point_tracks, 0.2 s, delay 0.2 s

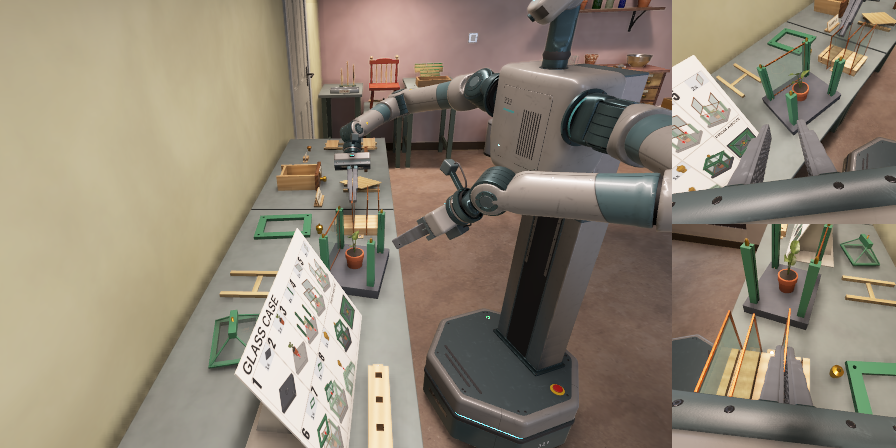R 59 -89 1382, 0 96 -29, -100 3 9, 2. L 161 33 914, -47 36 81, 73 -35 58, 40. Base. Camera 724, -4 -87 -49
0: (351.4, 166.0, 1.416)
1: (355.0, 197.4, 1.381)
2: (348.6, 197.6, 1.383)
10: (440.4, 218.4, 0.817)
11: (412.6, 232.6, 0.931)
12: (396.4, 242.3, 0.896)
base: (0.000, 0.000, 0.000)

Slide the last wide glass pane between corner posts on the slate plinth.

0: (351.5, 149.4, 1.375)
1: (354.8, 181.3, 1.340)
2: (348.8, 181.5, 1.342)
10: (440.5, 218.3, 0.817)
11: (412.7, 232.5, 0.931)
12: (396.4, 242.2, 0.896)
